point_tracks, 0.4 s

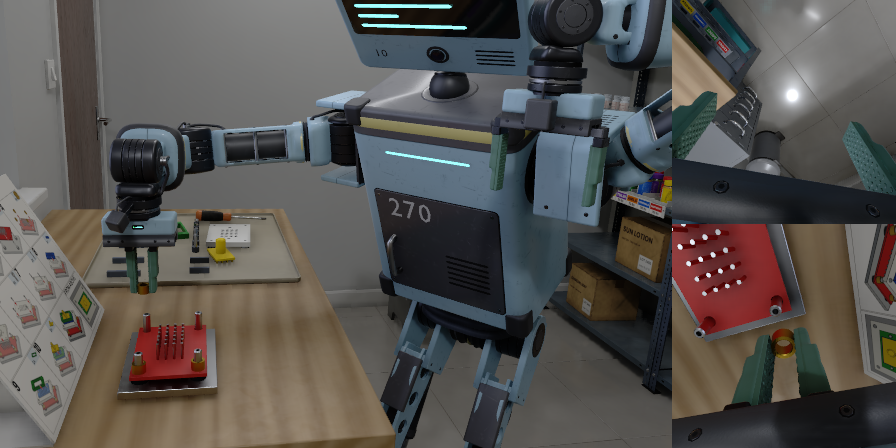R -320 101 1039, -3 96 27, -99 0 -14, 19. L 262 -46 800, -5 96 26, 77 20 -60, 110. Base. Camera 491, 5 -96 -26
0: (139.1, 214.0, 1.006)
1: (154.8, 283.4, 1.041)
2: (130.7, 283.8, 1.036)
10: (552.8, 91.7, 0.768)
11: (591.9, 196.0, 0.761)
12: (492.9, 179.2, 0.839)
base: (0.000, 0.000, 0.000)

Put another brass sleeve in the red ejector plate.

0: (139.7, 215.8, 0.991)
1: (153.0, 286.3, 1.026)
2: (133.5, 286.6, 1.021)
10: (552.9, 91.6, 0.768)
11: (591.8, 196.0, 0.761)
12: (492.9, 179.1, 0.839)
